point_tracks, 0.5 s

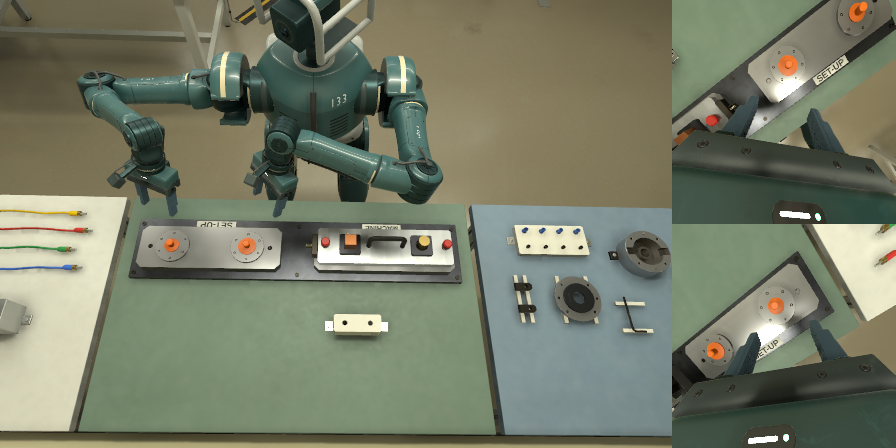R -433 -47 1024, -15 67 72, -92 -36 14, 69. L -166 -56 1015, -28 60 75, -66 -69 31, 69. Base. Camera 1099, 3 -43 -90
0: (149.6, 165.8, 0.938)
1: (173.7, 210.3, 1.018)
2: (142.2, 197.3, 1.031)
10: (275.1, 165.0, 0.925)
11: (255.4, 187.7, 1.028)
12: (277.8, 212.6, 1.001)
base: (0.000, 0.000, 0.000)

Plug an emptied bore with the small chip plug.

done
